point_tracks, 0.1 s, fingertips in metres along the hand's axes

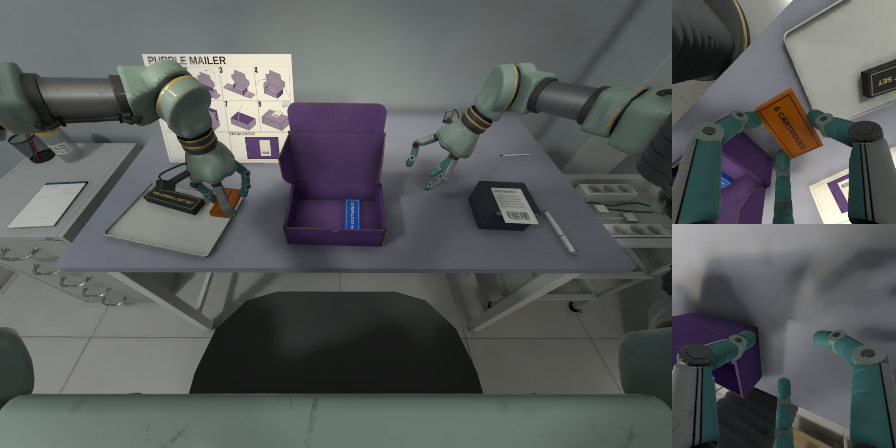R 231 -134 652, -42 54 73, 79 62 -1, 74, tips 0 -45 147, 39 23 146, -39 22 147. L -244 -54 570, 0 59 80, -99 -13 9, 56, tips 0 38 147, 30 -19 146, -29 -19 146. Base. Head 0 53. Camera 1290, 0 -60 -80
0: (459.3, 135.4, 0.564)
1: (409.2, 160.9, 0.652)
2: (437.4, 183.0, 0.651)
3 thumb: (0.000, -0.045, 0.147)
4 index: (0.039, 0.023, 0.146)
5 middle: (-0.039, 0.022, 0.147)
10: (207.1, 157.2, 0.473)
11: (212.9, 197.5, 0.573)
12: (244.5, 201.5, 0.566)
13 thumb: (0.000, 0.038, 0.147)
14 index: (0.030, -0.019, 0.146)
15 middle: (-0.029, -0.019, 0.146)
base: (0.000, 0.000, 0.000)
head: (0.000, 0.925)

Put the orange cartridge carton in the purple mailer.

0: (459.2, 135.4, 0.565)
1: (409.1, 160.9, 0.652)
2: (437.4, 183.0, 0.652)
3 thumb: (0.000, -0.044, 0.147)
4 index: (0.039, 0.023, 0.147)
5 middle: (-0.038, 0.022, 0.147)
10: (237.7, 164.9, 0.461)
11: (241.0, 205.6, 0.559)
12: (267.8, 208.1, 0.555)
13 thumb: (0.000, 0.027, 0.144)
14 index: (0.025, -0.010, 0.143)
15 middle: (-0.025, -0.011, 0.144)
